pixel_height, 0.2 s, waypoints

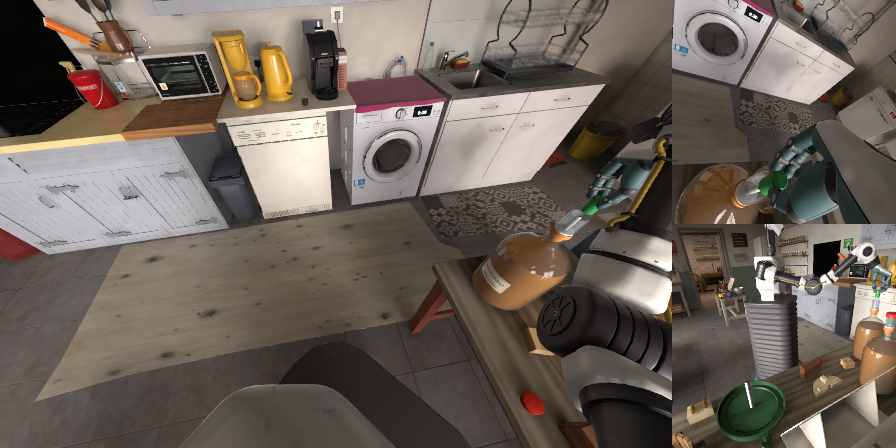R 543 334 351, 0 100 0, 40 0 91, 15, tips 15 28 124, 25 57 126, 6 59 125, -10 43 56, -22 42 51. Base. Camera 764, -3 75 66, 100 3 0

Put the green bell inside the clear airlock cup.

R600196430500500500486t502511497i498492497m500497498r500500500l501499502 B500500500
